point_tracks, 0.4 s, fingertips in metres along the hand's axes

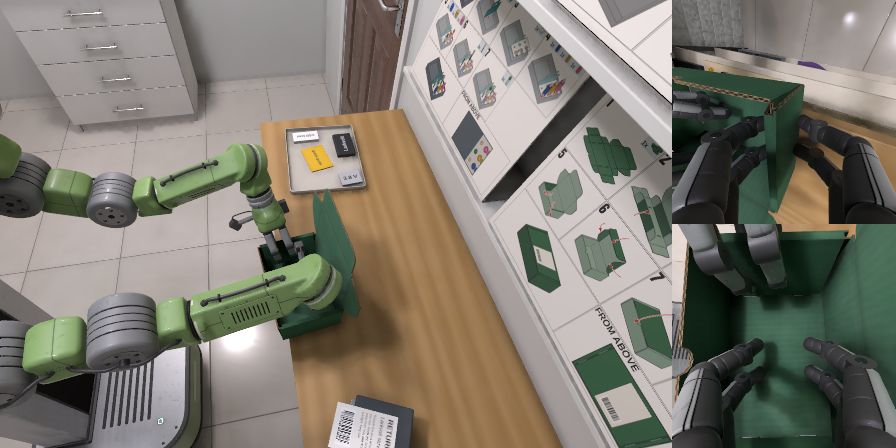R -76 147 922, -16 19 97, 95 -24 20, 43, tips 18 -30 147, 18 30 147, -18 32 147, -18 -30 146. L -129 68 974, 25 79 55, -30 -48 82, 21, tips 18 21 145, 18 -16 143, -18 -16 144, -18 18 144. Base. Camera 862, 4 -59 -81
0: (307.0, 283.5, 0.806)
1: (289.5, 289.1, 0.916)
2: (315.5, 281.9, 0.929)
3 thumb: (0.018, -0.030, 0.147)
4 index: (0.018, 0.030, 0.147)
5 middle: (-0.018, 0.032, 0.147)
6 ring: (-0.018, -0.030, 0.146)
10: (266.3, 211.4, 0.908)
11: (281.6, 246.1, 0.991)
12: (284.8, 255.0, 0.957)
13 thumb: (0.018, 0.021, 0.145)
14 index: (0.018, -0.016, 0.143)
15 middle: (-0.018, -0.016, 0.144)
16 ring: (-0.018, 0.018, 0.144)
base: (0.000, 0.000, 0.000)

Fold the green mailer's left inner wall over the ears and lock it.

0: (305.8, 287.2, 0.817)
1: (287.9, 292.0, 0.927)
2: (313.6, 284.9, 0.940)
5 middle: (-0.018, 0.026, 0.147)
6 ring: (-0.018, -0.034, 0.149)
10: (269.8, 221.2, 0.879)
11: (282.3, 246.0, 0.981)
12: (284.4, 252.9, 0.968)
13 thumb: (0.018, 0.011, 0.142)
14 index: (0.018, -0.008, 0.141)
15 middle: (-0.018, -0.003, 0.139)
16 ring: (-0.018, 0.001, 0.138)
